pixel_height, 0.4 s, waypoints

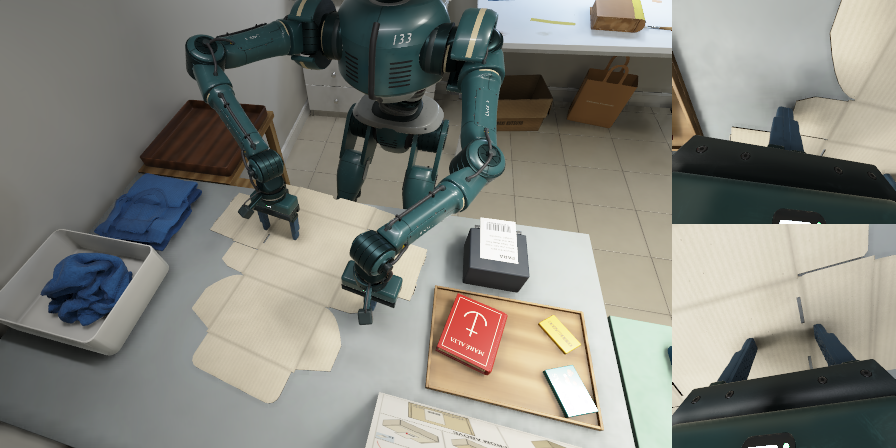R -210 718 543, -5 99 -11, -91 0 42, 80. L 15 705 317, -2 100 1, -91 -2 41, 0. Base. Camera 734, -7 79 61, 100 9 0

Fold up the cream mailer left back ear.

R277233012500500500500 L370303028 B500500500
